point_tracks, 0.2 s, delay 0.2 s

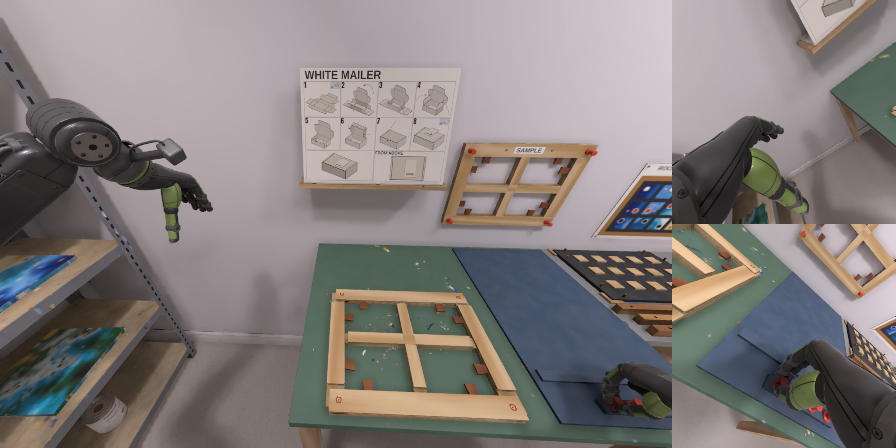R 573 363 455, 0 84 54, 5 -54 84, 1, tips 15 39 124, 24 54 125, 6 55 126, -10 41 57, -21 40 52. L -308 -8 478, 0 84 55, -5 55 -83, 96, tips 15 12 123, 21 -106 124, 4 -106 125, -13 -107 122, -28 -104 102. Base. Camera 589, 0 -84 -54
0: (664.4, 373.6, 0.390)
1: (622.6, 408.1, 0.446)
2: (612.1, 395.5, 0.464)
3: (0.015, 0.039, 0.124)
4: (0.024, 0.054, 0.125)
5: (0.006, 0.055, 0.126)
6: (-0.010, 0.041, 0.057)
7: (-0.021, 0.040, 0.052)
10: (167.5, 164.0, 0.412)
11: (172.9, 235.3, 0.429)
12: (205.1, 206.0, 0.526)
13: (0.015, 0.012, 0.123)
14: (0.021, -0.106, 0.124)
15: (0.004, -0.106, 0.125)
16: (-0.013, -0.107, 0.122)
17: (-0.028, -0.104, 0.102)
base: (0.000, 0.000, 0.000)

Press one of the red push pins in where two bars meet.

0: (668.2, 362.3, 0.379)
1: (624.6, 398.8, 0.436)
2: (614.3, 386.9, 0.452)
3: (0.016, 0.053, 0.119)
4: (0.022, 0.048, 0.123)
5: (0.006, 0.047, 0.122)
6: (-0.011, 0.042, 0.056)
7: (-0.021, 0.041, 0.052)
10: (167.6, 163.9, 0.412)
11: (172.9, 235.3, 0.429)
12: (205.2, 206.0, 0.526)
